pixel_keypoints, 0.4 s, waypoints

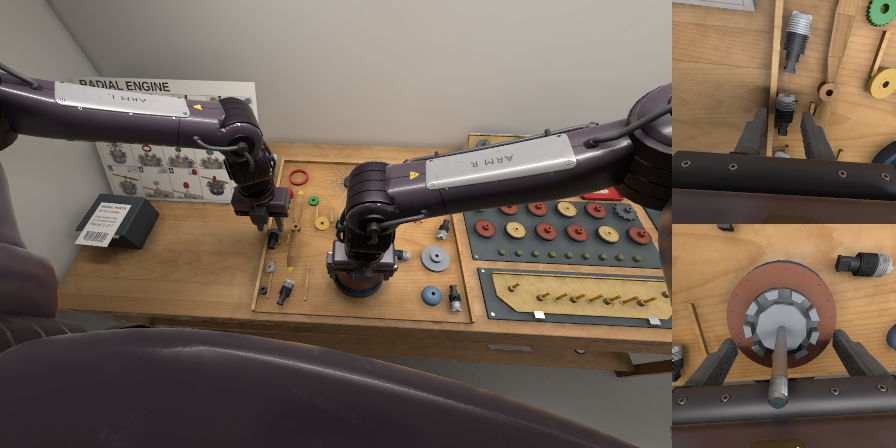R 50 106 621, 1 47 88, 100 4 -3, 104. L -155 4 690, 0 53 85, 100 4 -2, 37. Base. Head 13 58. Camera 649, 0 -53 -85

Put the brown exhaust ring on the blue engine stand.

R527540500492570500553574500 L423455500 B500500500
